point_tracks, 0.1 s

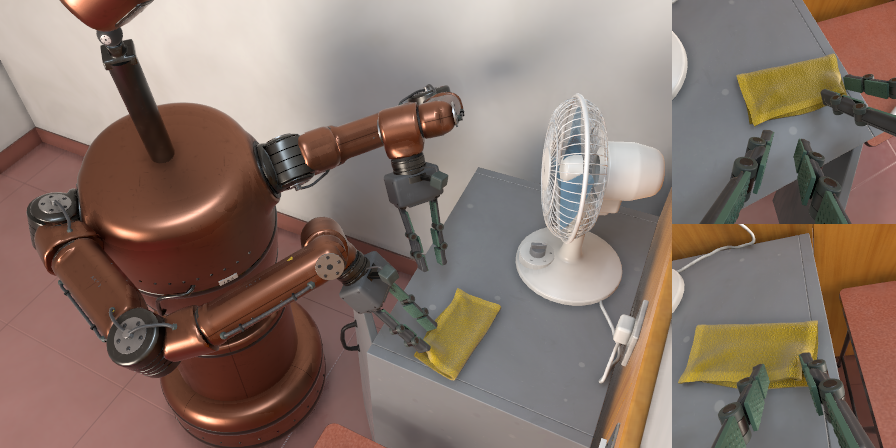R 161 203 1177, 69 64 33, -35 69 -63, 40. L 187 65 1237, 26 92 28, -93 32 -20, 28. Camera 1839, -9 -70 -71
0: (378.3, 292.3, 1.138)
1: (425.0, 318.6, 1.196)
2: (416.7, 344.2, 1.158)
10: (416.2, 199.1, 1.203)
11: (418.6, 260.0, 1.232)
12: (440.5, 251.9, 1.241)

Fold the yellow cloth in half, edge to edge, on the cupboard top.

0: (378.3, 293.6, 1.141)
1: (425.0, 319.7, 1.199)
2: (416.8, 345.3, 1.161)
10: (416.1, 199.0, 1.203)
11: (418.6, 259.9, 1.232)
12: (440.5, 251.9, 1.241)
